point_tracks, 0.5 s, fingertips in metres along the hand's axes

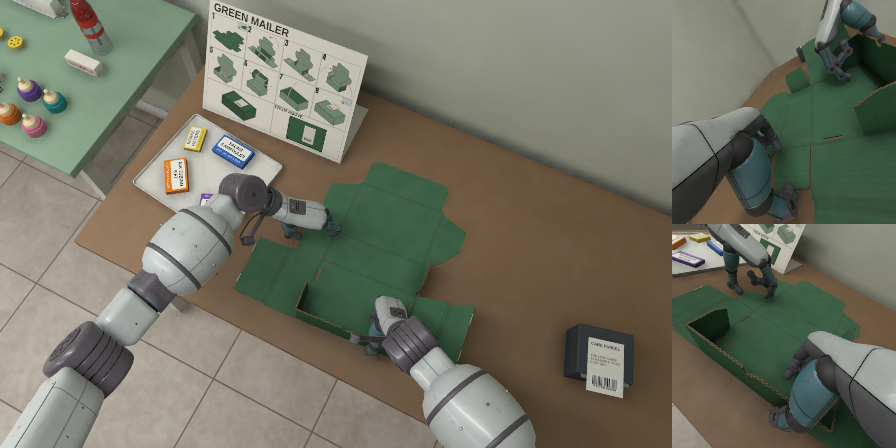R 82 251 1231, -26 56 79, 18 -77 61, 34, tips 22 19 153, 22 92 154, 8 55 85. L -52 27 1343, 15 39 91, -99 10 12, 39, tips 22 -17 142, 22 -98 144, 9 -54 93. Base. Camera 1260, 0 -40 -92
0: (388.9, 310.4, 1.137)
1: (369.4, 343.9, 1.215)
2: (372.8, 322.8, 1.248)
3 thumb: (0.022, 0.019, 0.153)
4 index: (0.022, 0.092, 0.154)
5 middle: (0.008, 0.055, 0.085)
10: (304.5, 214.3, 1.234)
11: (302.4, 234.8, 1.346)
12: (325.7, 232.6, 1.339)
13 thumb: (0.022, -0.017, 0.142)
14 index: (0.022, -0.098, 0.144)
15 middle: (0.009, -0.054, 0.093)
base: (0.000, 0.000, 0.000)

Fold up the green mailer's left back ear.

0: (388.2, 313.1, 1.156)
1: (368.7, 348.3, 1.229)
2: (371.9, 327.8, 1.264)
3 thumb: (0.022, 0.021, 0.153)
4 index: (0.022, 0.094, 0.154)
5 middle: (0.008, 0.054, 0.089)
10: (300.2, 209.3, 1.194)
11: (310.0, 230.5, 1.306)
12: (331.4, 226.6, 1.289)
13 thumb: (0.024, -0.021, 0.141)
15 middle: (0.009, -0.054, 0.092)
